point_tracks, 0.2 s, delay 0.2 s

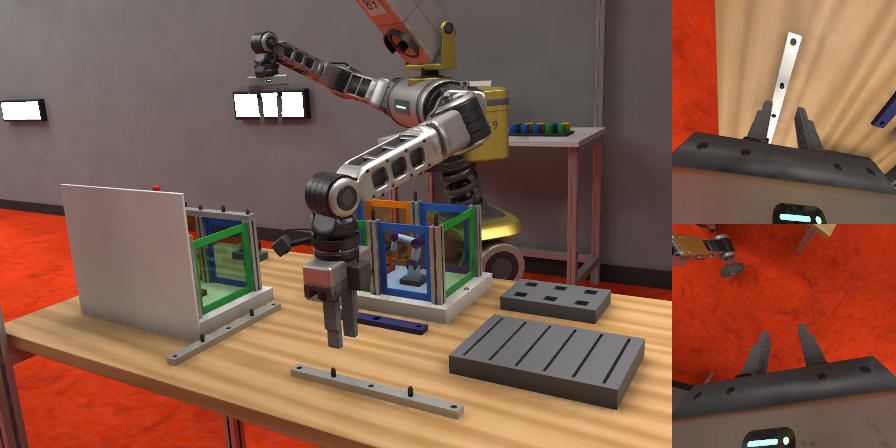R -184 -300 1936, 7 97 24, -99 9 -9, 39. L 10 161 996, 7 97 25, 53 -25 81, 32. Base. Camera 477, -7 -97 -24
0: (266.5, 74.6, 1.907)
1: (280.6, 116.8, 1.938)
2: (259.9, 118.4, 1.933)
10: (336.1, 254.6, 0.966)
11: (351.1, 326.1, 1.017)
12: (332.4, 339.6, 0.974)
base: (0.000, 0.000, 0.000)

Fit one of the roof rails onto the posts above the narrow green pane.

0: (266.5, 74.6, 1.907)
1: (280.7, 116.8, 1.938)
2: (260.0, 118.4, 1.933)
10: (335.6, 278.0, 0.965)
11: (350.5, 348.7, 1.015)
12: (331.0, 362.8, 0.974)
